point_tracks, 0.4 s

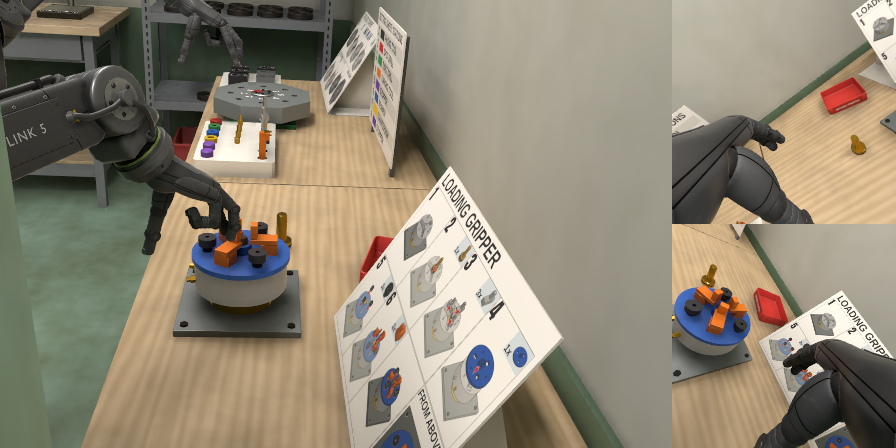R -175 17 791, -7 90 43, 82 -19 53, 81, tips 13 -11 103, 20 89 104, 5 90 105, -9 34 56, -18 33 50. L -234 -304 1230, -3 95 30, -100 -1 -9, 81, tips 13 11 103, 20 -89 104, 5 -90 105, -8 -34 55, -18 -33 50. Base. Camera 1447, 7 -90 -43
0: (186.0, 141.5, 0.740)
1: (147.7, 246.1, 0.765)
2: (227.1, 229.2, 0.818)
3: (0.013, -0.011, 0.103)
4: (0.020, 0.089, 0.104)
5: (0.005, 0.090, 0.105)
6: (-0.009, 0.034, 0.056)
7: (-0.018, 0.033, 0.050)
10: (207.4, -9.4, 1.193)
11: (181.3, 58.2, 1.225)
12: (236.2, 59.9, 1.234)
13: (0.013, 0.011, 0.103)
14: (0.020, -0.089, 0.104)
15: (0.005, -0.090, 0.105)
16: (-0.008, -0.034, 0.055)
17: (-0.018, -0.033, 0.050)
base: (0.000, 0.000, 0.000)

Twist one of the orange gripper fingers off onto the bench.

0: (186.2, 141.4, 0.740)
1: (147.8, 246.1, 0.765)
2: (227.3, 229.2, 0.818)
3: (0.013, -0.010, 0.103)
10: (213.9, 13.2, 1.153)
11: (186.9, 80.2, 1.201)
12: (239.4, 85.8, 1.183)
13: (0.013, 0.010, 0.103)
14: (0.019, -0.089, 0.104)
16: (-0.009, -0.033, 0.055)
17: (-0.017, -0.033, 0.050)
